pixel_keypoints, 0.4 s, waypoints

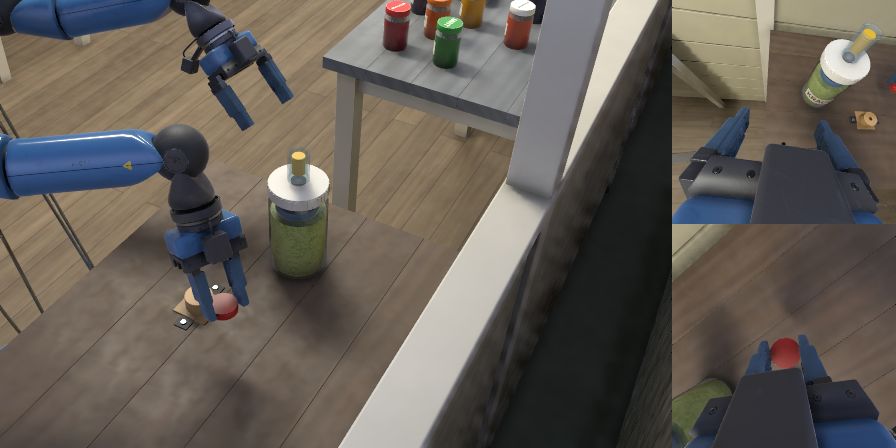R -156 111 1101, 21 91 36, -82 36 -45, 41. L -119 -195 1320, 55 82 17, -59 52 -62, 94. Base. Camera 916, 3 -75 -66

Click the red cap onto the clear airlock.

R374384462419482479398514472 L388235500 B500500500
